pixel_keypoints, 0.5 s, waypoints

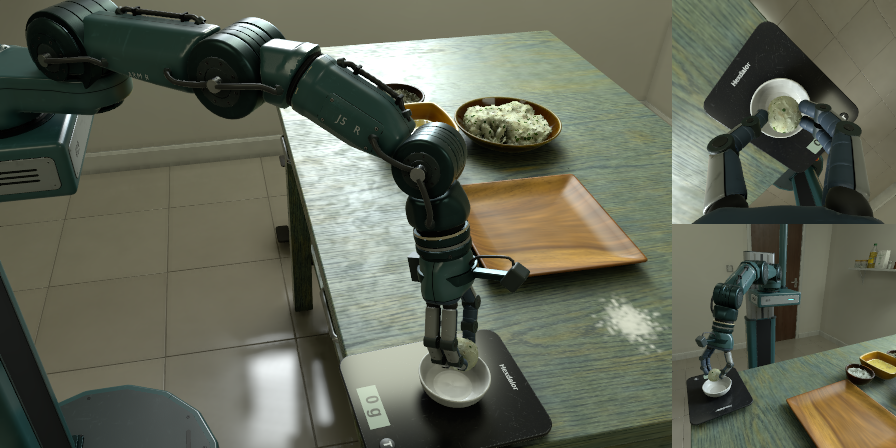R 142 141 737, 21 91 36, -54 42 -73, 30, tips 0 -23 122, 10 21 123, -10 22 123. Camera 648, 0 -80 -60

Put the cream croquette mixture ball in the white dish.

R604572526627690522612723528t500501500i500499500m500499500
